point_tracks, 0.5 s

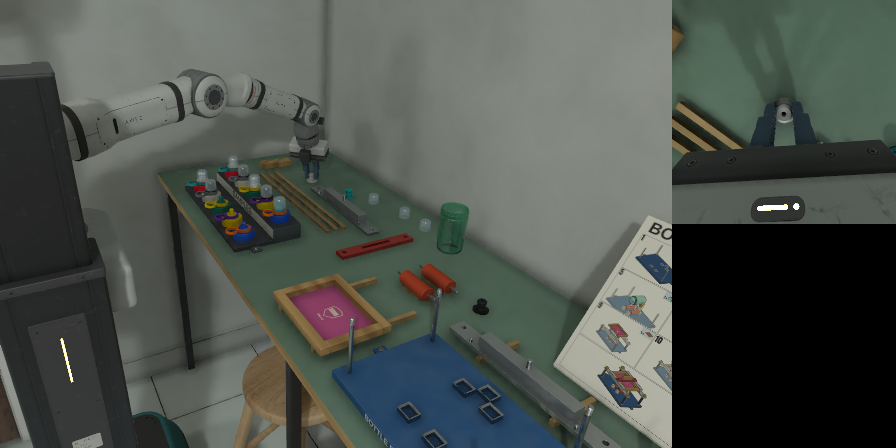R -75 -156 1653, 6 72 69, 96 16 -24, 19. Base. Camera 631, 3 -89 -45
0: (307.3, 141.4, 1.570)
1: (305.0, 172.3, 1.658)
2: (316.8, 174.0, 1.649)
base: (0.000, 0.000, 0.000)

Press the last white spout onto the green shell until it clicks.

0: (305.2, 134.0, 1.554)
1: (305.1, 165.8, 1.640)
2: (313.8, 167.1, 1.632)
